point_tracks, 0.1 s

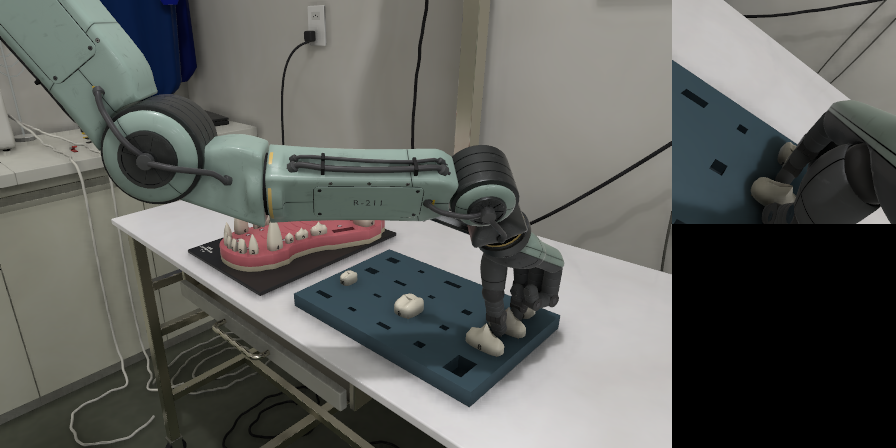R 246 134 729, 3 93 37, 77 -26 58, 9, tips 20 36 149, 21 77 150, 8 52 90, -13 48 80. Camera 1209, -3 -93 -38
0: (516.1, 240.3, 0.684)
1: (501.3, 320.9, 0.721)
2: (513.0, 313.5, 0.738)
3: (0.020, 0.036, 0.149)
4: (0.021, 0.077, 0.150)
5: (0.008, 0.052, 0.090)
6: (-0.013, 0.048, 0.080)

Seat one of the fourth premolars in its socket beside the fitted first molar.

0: (517.0, 233.5, 0.680)
1: (503.9, 313.8, 0.719)
2: (512.1, 308.7, 0.731)
3: (0.020, 0.044, 0.147)
4: (0.022, 0.070, 0.148)
5: (0.008, 0.052, 0.086)
6: (-0.013, 0.048, 0.076)
